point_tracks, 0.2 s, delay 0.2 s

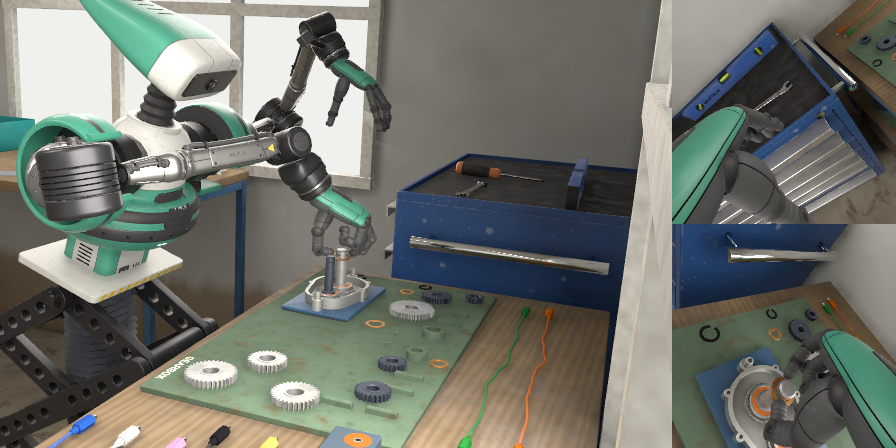R 11 59 1261, -7 94 33, 98 0 19, 15, tips 18 26 107, 18 66 108, 6 45 65, -10 42 57, -22 41 53. L 42 -214 1601, -5 97 23, -92 -13 37, 96, tips 15 12 123, 21 -106 124, 4 -106 125, -13 -107 122, -28 -104 102. Base. Camera 422, 5 -97 -23
0: (346.4, 189.6, 1.221)
1: (331.1, 258.3, 1.257)
2: (351.5, 258.2, 1.264)
3: (0.018, 0.026, 0.107)
4: (0.018, 0.066, 0.108)
5: (0.006, 0.045, 0.065)
6: (-0.010, 0.042, 0.057)
7: (-0.022, 0.041, 0.053)
10: (357.8, 64.7, 1.574)
11: (329.6, 120.1, 1.623)
12: (380.4, 124.7, 1.580)
13: (0.015, 0.012, 0.123)
14: (0.021, -0.106, 0.124)
15: (0.004, -0.106, 0.125)
16: (-0.013, -0.107, 0.122)
17: (-0.028, -0.104, 0.102)
base: (0.000, 0.000, 0.000)

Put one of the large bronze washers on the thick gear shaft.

0: (348.7, 202.7, 1.204)
1: (335.1, 265.3, 1.262)
2: (346.8, 265.2, 1.266)
3: (0.017, 0.029, 0.106)
4: (0.019, 0.060, 0.106)
5: (0.006, 0.045, 0.064)
7: (-0.021, 0.040, 0.053)
10: (357.7, 64.7, 1.574)
11: (329.6, 120.2, 1.623)
12: (380.4, 124.7, 1.580)
